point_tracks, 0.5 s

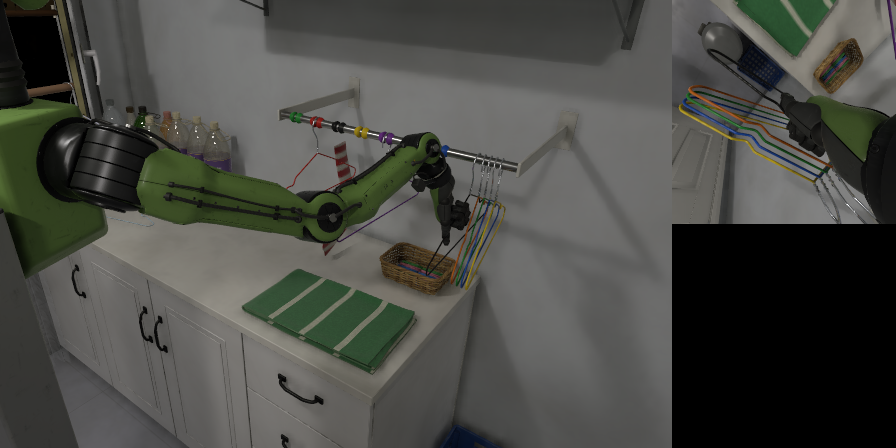R 312 7 1096, 85 52 -11, -18 48 86, 0, tips 54 100 78, 22 47 57, 5 46 57, -12 45 55. Base. Camera 1733, 2 -89 -46
0: (429.7, 198.4, 1.109)
1: (479.4, 224.2, 1.088)
2: (475.5, 228.5, 1.105)
3: (0.054, 0.100, 0.078)
4: (0.022, 0.047, 0.057)
5: (0.005, 0.046, 0.057)
6: (-0.012, 0.045, 0.055)
base: (0.000, 0.000, 0.000)

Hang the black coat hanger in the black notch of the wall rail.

0: (430.4, 198.6, 1.110)
1: (479.8, 224.6, 1.089)
2: (475.9, 229.0, 1.106)
4: (0.023, 0.049, 0.055)
5: (0.005, 0.047, 0.052)
6: (-0.012, 0.046, 0.052)
